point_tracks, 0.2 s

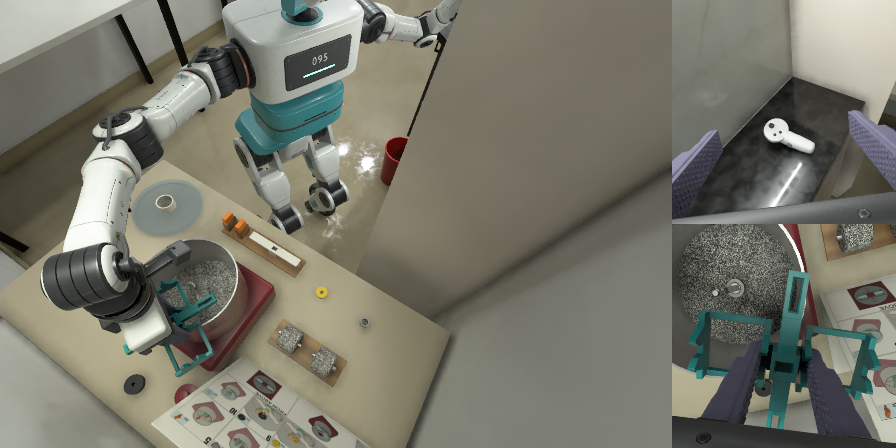R -292 182 566, -8 49 87, 58 73 -35, 44. L 419 -433 847, 3 100 4, -98 3 -18, 128. Base. Camera 1627, 8 -49 -87
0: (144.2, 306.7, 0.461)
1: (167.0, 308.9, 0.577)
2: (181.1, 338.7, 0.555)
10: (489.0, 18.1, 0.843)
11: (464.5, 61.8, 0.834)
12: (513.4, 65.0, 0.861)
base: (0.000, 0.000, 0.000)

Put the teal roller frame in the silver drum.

0: (149.0, 299.2, 0.469)
1: (170.6, 305.7, 0.582)
2: (184.4, 329.0, 0.565)
